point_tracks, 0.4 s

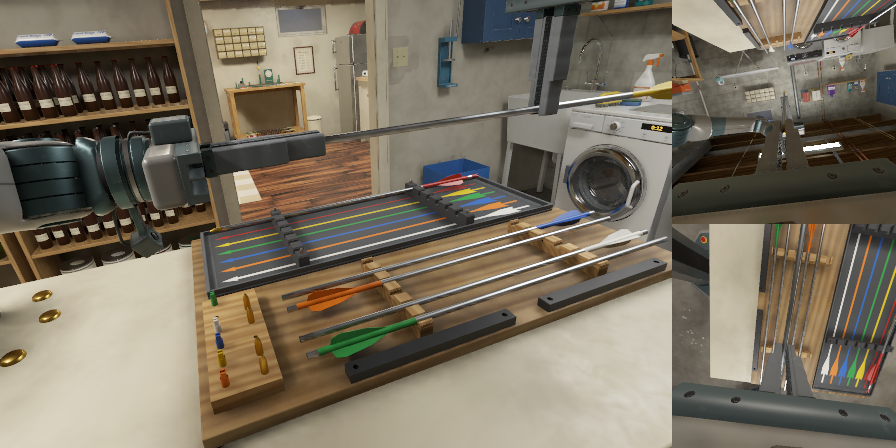R 285 -163 518, 7 91 41, -35 -36 86, 8. L -27 -90 422, 94 -21 29, -35 -38 86, 7. Base. Camera 373, -7 -91 -42
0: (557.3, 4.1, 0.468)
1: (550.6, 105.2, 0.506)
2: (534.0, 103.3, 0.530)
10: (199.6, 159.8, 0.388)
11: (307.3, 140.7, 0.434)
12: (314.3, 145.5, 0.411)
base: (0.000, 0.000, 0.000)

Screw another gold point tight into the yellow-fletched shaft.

0: (556.8, 4.3, 0.468)
1: (548.2, 105.0, 0.509)
2: (536.2, 103.7, 0.527)
10: (199.1, 160.0, 0.388)
11: (308.4, 134.3, 0.422)
12: (312.2, 151.8, 0.423)
